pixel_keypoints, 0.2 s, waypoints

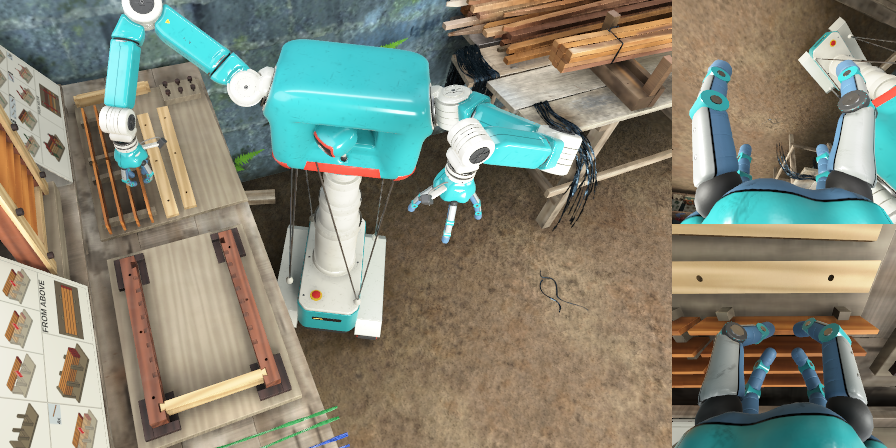R -559 -134 1499, -5 59 81, -38 74 -56, 31, tips 0 -23 123, 23 0 123, 0 22 123, -22 0 123. L 239 -28 1161, -6 58 81, -99 -12 1, 126, tips 0 73 123, 73 0 123, 0 -73 123, -73 0 123. Base. Camera 1253, 6 -58 -81

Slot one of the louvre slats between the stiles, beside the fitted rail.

R295394515310430513301445516t500500500i500500500m500500500r500500500 L620426501574474500640485501 B500500500
